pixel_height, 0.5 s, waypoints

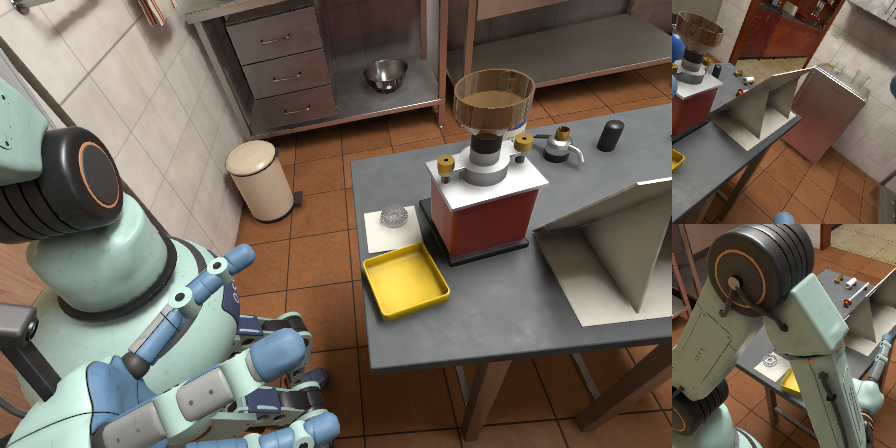R -83 219 98, 87 7 49, 48 4 -87, 142, tips 0 -82 147, 71 41 147, -71 41 147. Base. Camera 583, -15 73 66, 98 20 0

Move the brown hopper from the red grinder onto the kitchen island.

R273344365500500500500 B547492500
